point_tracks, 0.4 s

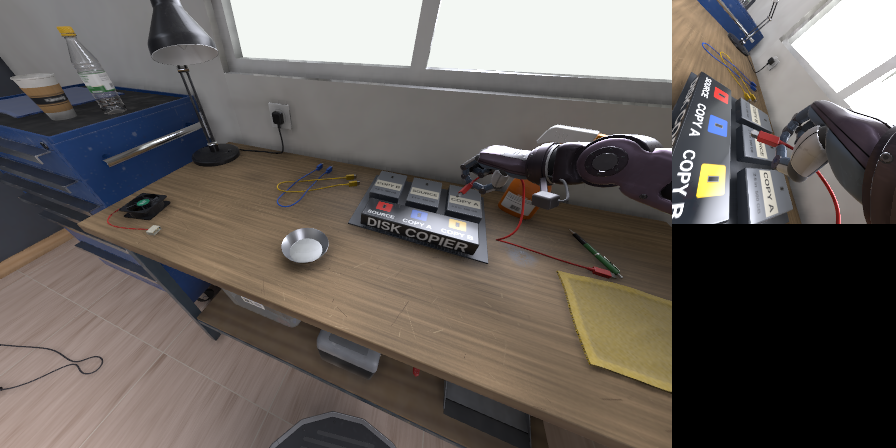R 283 -85 475, -10 38 92, -56 -79 26, 0, tips 14 29 91, 17 44 92, 6 38 53, -9 36 47, -18 35 43. Base. Head 11 42. Camera 389, 0 -74 -67
0: (516.1, 142.7, 0.364)
1: (471.8, 186.2, 0.472)
2: (465.0, 179.2, 0.478)
3: (0.014, 0.029, 0.091)
4: (0.017, 0.044, 0.092)
5: (0.006, 0.038, 0.053)
6: (-0.009, 0.036, 0.047)
7: (-0.018, 0.035, 0.043)
base: (0.000, 0.000, 0.000)
head: (0.191, 0.740)

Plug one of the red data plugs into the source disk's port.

0: (486.7, 120.2, 0.389)
1: (459.9, 155.8, 0.505)
2: (452.6, 150.3, 0.509)
3: (0.015, 0.038, 0.087)
4: (0.017, 0.036, 0.087)
